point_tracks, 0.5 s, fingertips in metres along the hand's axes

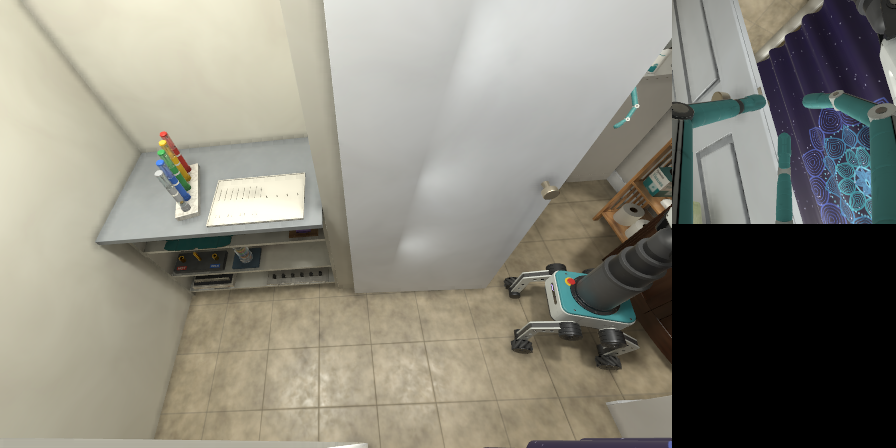R 978 -365 1085, -30 95 10, 28 19 -94, 46, tips 0 -29 199, 26 15 200, -26 15 200. Base. Camera 998, -9 -58 -81
0: (619.4, 89.0, 1.073)
1: (596.1, 123.1, 1.116)
2: (616.8, 120.8, 1.054)
3 thumb: (0.000, -0.029, 0.199)
4 index: (0.026, 0.015, 0.200)
5 middle: (-0.026, 0.015, 0.200)
base: (0.000, 0.000, 0.000)

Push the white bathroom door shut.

0: (619.1, 89.0, 1.074)
1: (595.8, 123.1, 1.117)
2: (616.4, 120.8, 1.055)
3 thumb: (0.000, -0.028, 0.199)
base: (-0.040, 0.026, 0.228)
